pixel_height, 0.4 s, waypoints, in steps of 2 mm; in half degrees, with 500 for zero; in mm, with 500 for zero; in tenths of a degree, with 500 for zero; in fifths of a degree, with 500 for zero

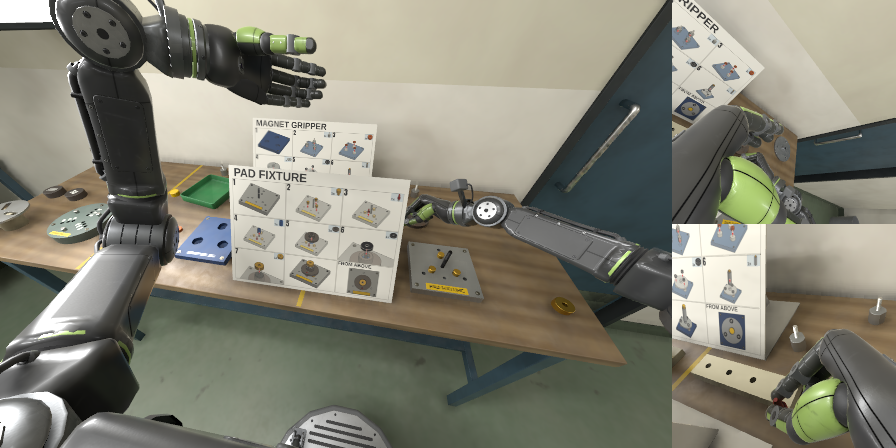R 191 439 476, -73 68 3, 4 0 100, 0, tips 14 34 125, 17 51 125, 6 44 64, -10 41 57, -22 41 51. L -32 55 387, 99 7 -8, -4 -42 -91, 96, tips 15 12 123, 21 -106 124, 4 -106 125, -13 -107 122, -28 -104 102. Base. Head 10 44. Camera 1430, 0 69 72, 100 0 0

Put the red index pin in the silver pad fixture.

R416231502499519501501t503510498i500496498m500501498r500503498l500501499 L312063687500500500500
